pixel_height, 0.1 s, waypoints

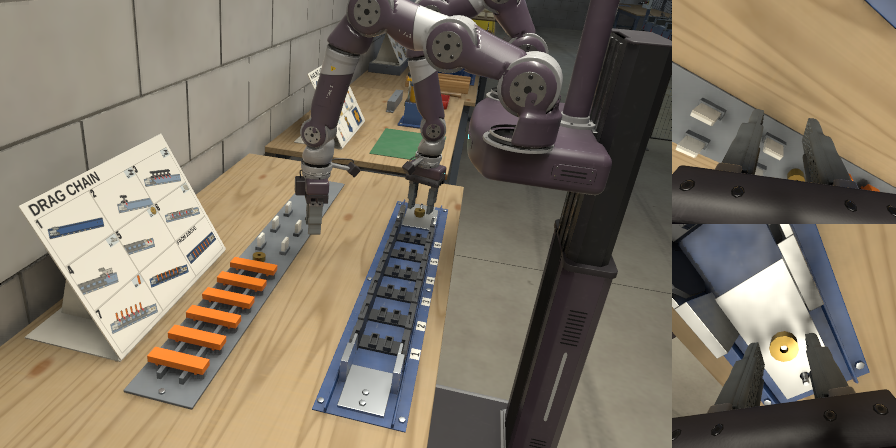R 277 617 1411, -1 100 0, -85 -1 53, 44. L -12 575 1172, 0 100 0, 14 0 -99, 42. Base. Camera 656, 3 44 90, 100 -7 0

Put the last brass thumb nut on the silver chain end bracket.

R411194068500467500500 L312223081500502500500 B499499500
